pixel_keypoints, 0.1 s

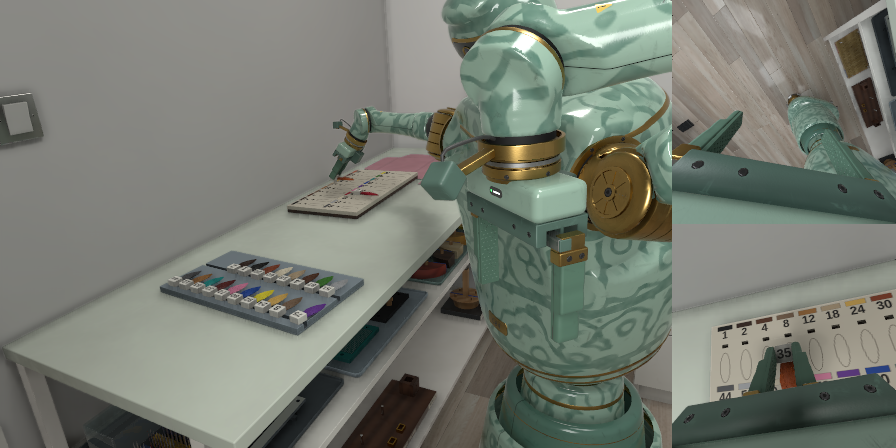R -1 -162 1665, -45 72 52, 47 -30 83, 22. L 174 67 482, 13 93 34, -25 -30 92, 110. Base. Camera 490, -10 -94 -33

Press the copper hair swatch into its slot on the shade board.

R518379506498423513502421502 L682421500 B500500500
